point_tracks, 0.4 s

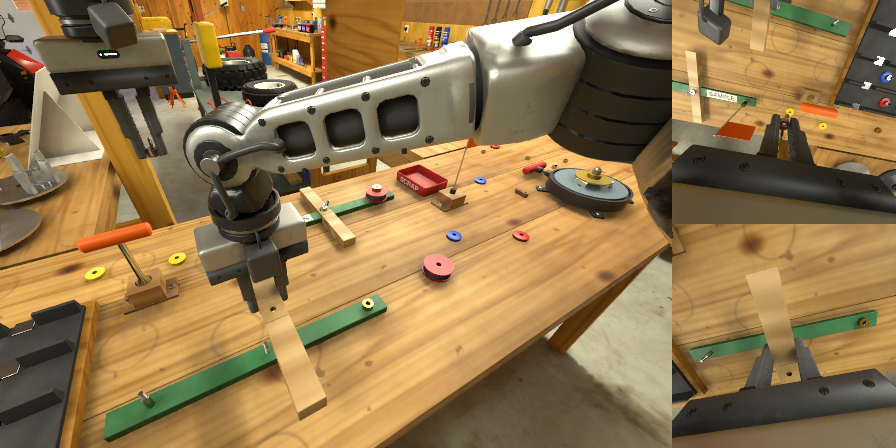R -92 96 379, 0 79 61, 88 -29 37, 29. L -243 -102 372, 0 79 61, -88 29 -37, 13. Base. Camera 412, 0 -79 -61
0: (249.3, 223.5, 0.306)
1: (247.6, 302.0, 0.370)
2: (283.6, 288.1, 0.388)
10: (103.3, 35.4, 0.298)
11: (134.7, 147.5, 0.366)
12: (163.0, 142.9, 0.378)
base: (0.000, 0.000, 0.000)

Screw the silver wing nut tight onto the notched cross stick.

0: (252.9, 244.6, 0.322)
1: (254.3, 314.8, 0.388)
2: (281.8, 303.7, 0.403)
10: (103.1, 35.4, 0.298)
11: (140.3, 146.6, 0.368)
12: (157.5, 143.7, 0.376)
